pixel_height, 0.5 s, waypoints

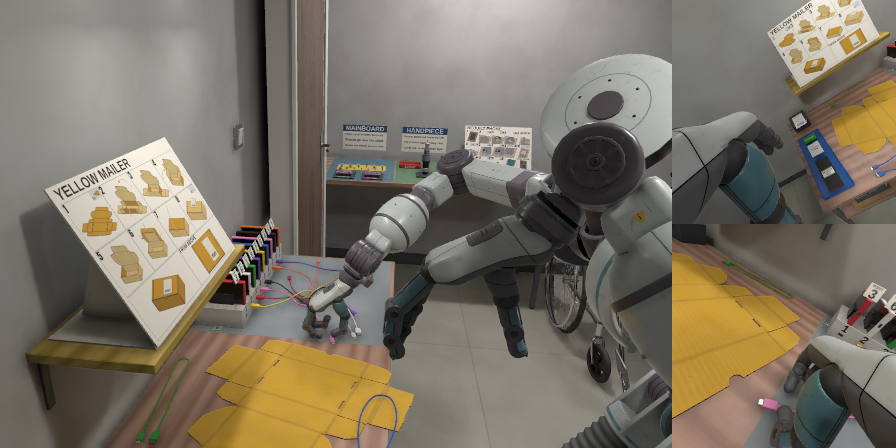R -10 823 1289, 6 99 -14, -100 5 -8, 10, tips 24 36 133, 26 80 135, 9 55 93. L 152 346 539, 0 100 0, 100 0 -8, 119, tips 21 14 152, 30 -130 154, 6 -130 154. Base. Camera 825, 1 35 94, 100 -2 0

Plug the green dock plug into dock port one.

R326334008500500500498t500502499i501497499m500500499 L456340479
